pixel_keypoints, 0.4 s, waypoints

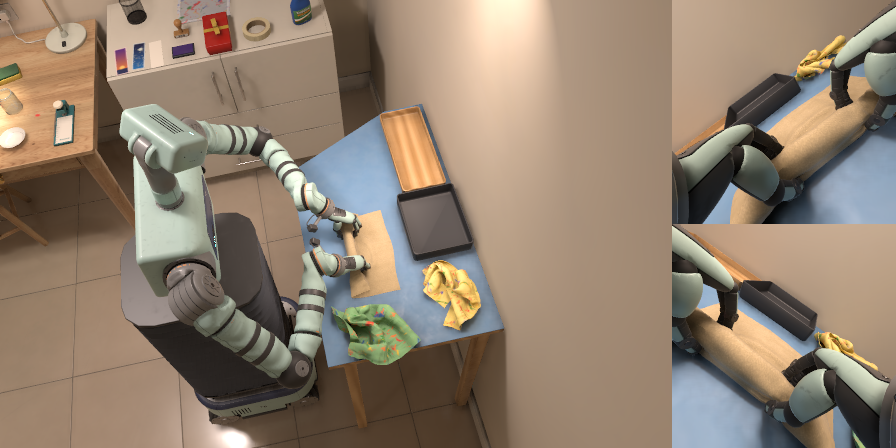R 55 129 1799, 7 31 95, 98 -19 -2, 18, tips 13 24 104, 18 54 105, 4 56 105. L 38 35 1856, 15 69 71, -98 19 2, 20, tips 13 -21 104, 17 -53 105, 3 -55 105. Base. Camera 1616, -9 -52 -85

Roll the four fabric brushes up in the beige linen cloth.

R520547499513565499523562500t500501500i500499500m500499499 L510473500507517499515515500t500496499i500503499m500501500 B500500500
